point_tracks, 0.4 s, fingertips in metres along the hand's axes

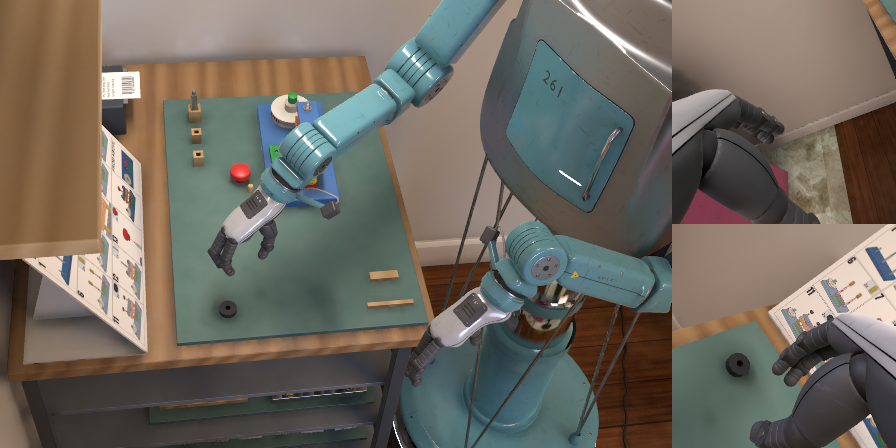R -148 58 1570, -11 65 75, -87 31 -39, 47, tips 14 16 124, 24 78 126, 6 77 125. L 161 195 1414, -8 65 76, 83 -37 41, 96, tips 15 12 123, 21 -106 124, 4 -106 125. Base. Camera 2105, 8 -65 -76
0: (247.6, 209.7, 1.480)
1: (262.8, 251.8, 1.583)
2: (226.0, 264.8, 1.557)
3 thumb: (0.014, 0.016, 0.124)
4 index: (0.024, 0.078, 0.126)
5 middle: (0.006, 0.077, 0.125)
10: (458.2, 307.9, 1.323)
11: (474.2, 338.6, 1.437)
12: (412.4, 372.4, 1.390)
13 thumb: (0.015, 0.012, 0.123)
14 index: (0.021, -0.106, 0.124)
15 middle: (0.004, -0.106, 0.125)
base: (0.000, 0.000, 0.000)

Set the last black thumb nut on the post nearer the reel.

0: (230.7, 247.5, 1.476)
1: (246.9, 288.0, 1.578)
2: (209.9, 301.7, 1.551)
4 index: (0.024, 0.078, 0.125)
10: (458.4, 308.1, 1.323)
11: (474.3, 338.6, 1.437)
12: (412.5, 372.5, 1.390)
